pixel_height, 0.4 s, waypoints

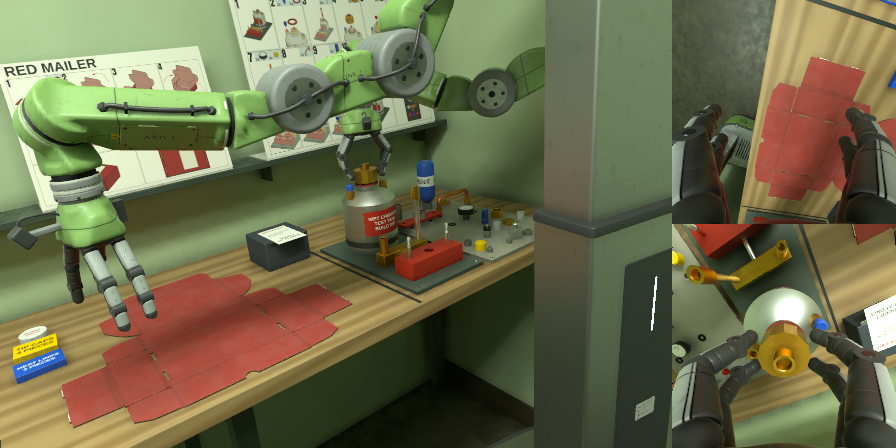R 40 263 1174, 0 100 0, -99 0 -16, 55, tips 19 -35 146, 18 35 147, -18 36 147, -18 -35 146. L -345 279 619, 0 100 0, -74 0 68, 126, tips 18 74 147, 18 -74 147, -18 -74 147, -18 74 147. Base. Camera 458, -4 31 95, 99 12 0

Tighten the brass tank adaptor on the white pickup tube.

R364170196500394500501t500501500m500500500r500499500 L111301179500500500500 B500500500
